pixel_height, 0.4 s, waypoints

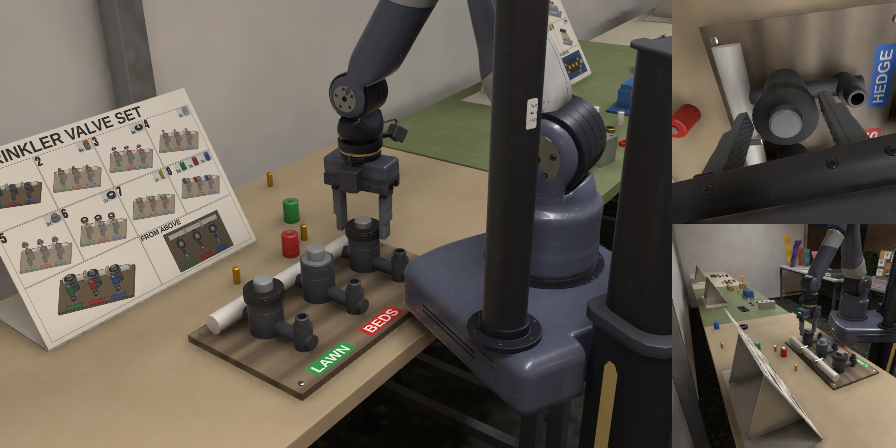R 17 562 1122, 0 100 0, 87 0 -49, 67. Base. Camera 646, -2 44 90, 100 5 0

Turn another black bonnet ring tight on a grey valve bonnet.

R362225085500499500483 B500500500
